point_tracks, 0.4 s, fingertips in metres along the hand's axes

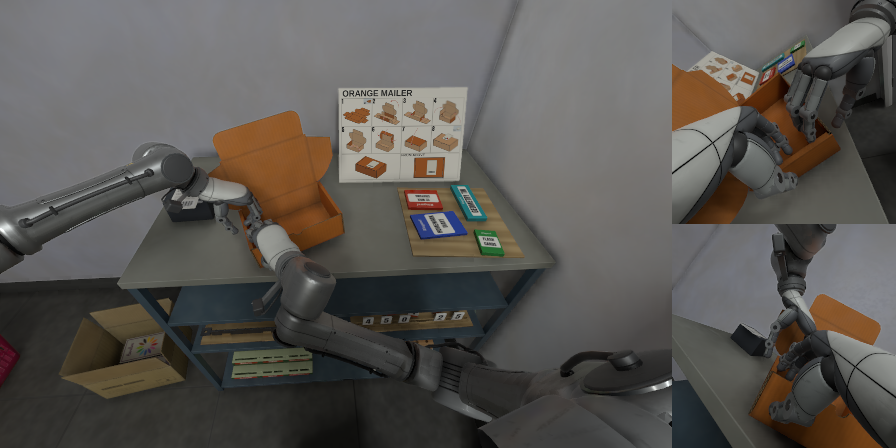R -175 62 669, -34 22 91, -42 -91 6, 43, tips 14 23 135, 27 85 136, 7 79 136, -11 79 131. L -232 8 704, 1 71 70, -91 29 -29, 21, tips 15 -29 134, 25 -71 135, 6 -61 127, -12 -72 131. Base. Head -19 44. Camera 1410, 0 -73 -69
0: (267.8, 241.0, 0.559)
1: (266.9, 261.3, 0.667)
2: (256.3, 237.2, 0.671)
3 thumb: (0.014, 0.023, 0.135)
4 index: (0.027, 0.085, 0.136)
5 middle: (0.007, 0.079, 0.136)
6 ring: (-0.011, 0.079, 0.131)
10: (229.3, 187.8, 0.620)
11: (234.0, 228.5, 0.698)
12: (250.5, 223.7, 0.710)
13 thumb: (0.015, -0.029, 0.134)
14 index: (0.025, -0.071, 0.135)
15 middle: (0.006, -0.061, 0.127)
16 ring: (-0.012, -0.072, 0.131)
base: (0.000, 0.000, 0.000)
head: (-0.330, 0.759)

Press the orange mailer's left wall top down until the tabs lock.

0: (267.7, 240.4, 0.568)
1: (267.5, 259.4, 0.676)
2: (259.6, 241.9, 0.681)
3 thumb: (0.014, 0.022, 0.134)
4 index: (0.022, 0.049, 0.125)
6 ring: (-0.011, 0.078, 0.131)
10: (229.5, 190.5, 0.628)
11: (228.9, 232.4, 0.701)
12: (254.1, 225.3, 0.720)
13 thumb: (0.014, -0.024, 0.134)
14 index: (0.025, -0.078, 0.136)
15 middle: (0.006, -0.091, 0.139)
16 ring: (-0.012, -0.079, 0.131)
head: (-0.328, 0.759)
